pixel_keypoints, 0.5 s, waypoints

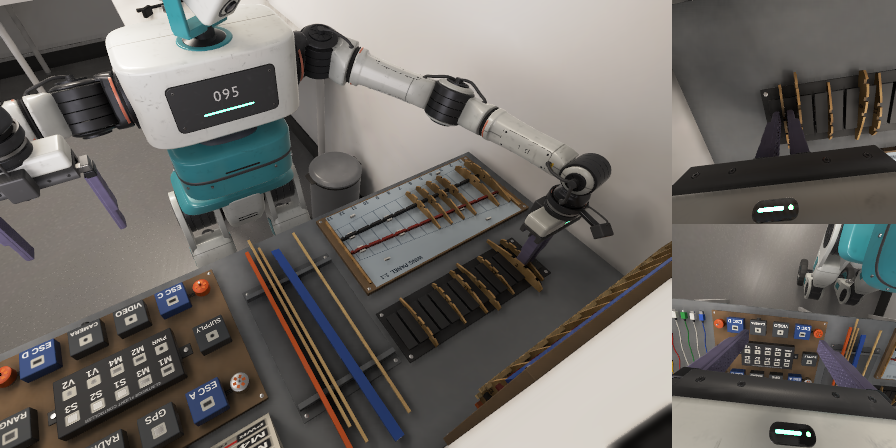R -428 17 608, -1 64 77, 88 -36 30, 128. L 441 77 859, -1 64 77, -86 38 -33, 13. Base. Camera 1535, 1 -64 -77

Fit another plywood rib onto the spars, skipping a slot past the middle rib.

L711499500685550502691545497 B500500500
